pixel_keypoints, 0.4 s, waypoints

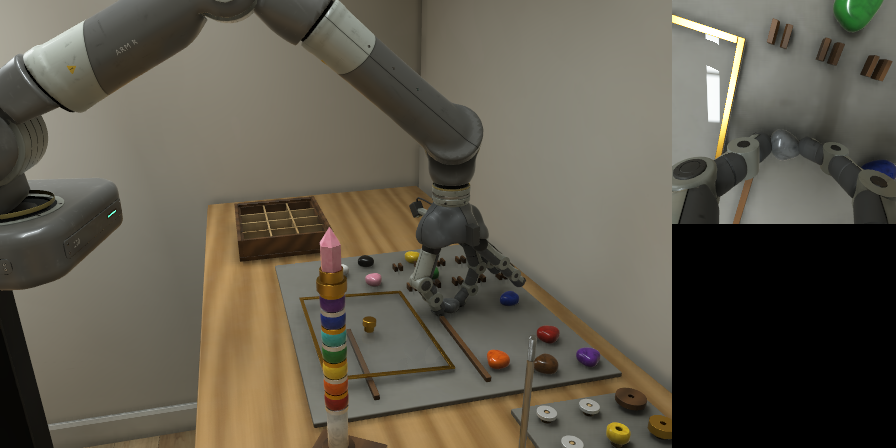R 193 127 949, 5 93 35, 90 -20 39, 24, tips 0 -23 176, 30 126 155, 0 24 176, -30 126 155. Base. Camera 486, -3 -94 -35

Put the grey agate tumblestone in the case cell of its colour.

R611502496603603500617597494t500510494i500501499m500484494r500500500 B500500500
